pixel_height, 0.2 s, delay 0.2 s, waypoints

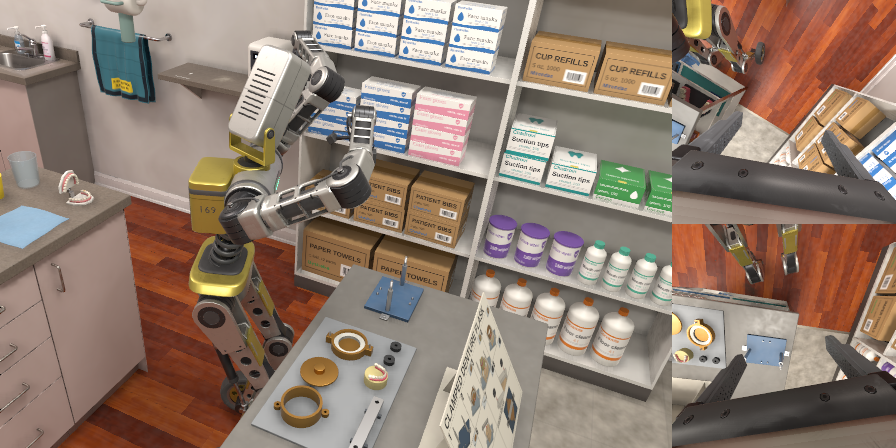R 112 736 1432, 0 100 0, 3 0 100, 110. L -81 651 1880, 0 100 0, 3 0 100, 110. Base. Camera 1052, 4 52 85, 100 -7 0

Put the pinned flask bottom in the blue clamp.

R356185316500500500500 L299100401500500500500 B500500416
